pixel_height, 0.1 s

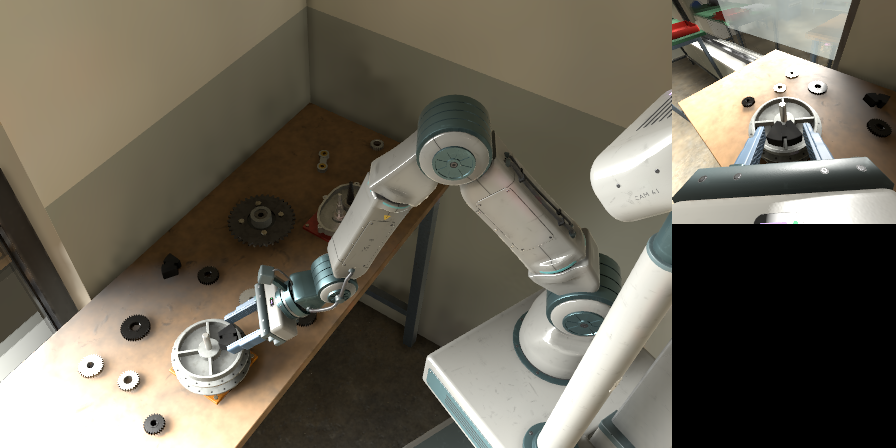R -189 1046 631, -82 56 -14, -18 -1 98, 53. Camera 1150, 0 76 65, 100 0 0

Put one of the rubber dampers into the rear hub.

R233333098500500500495
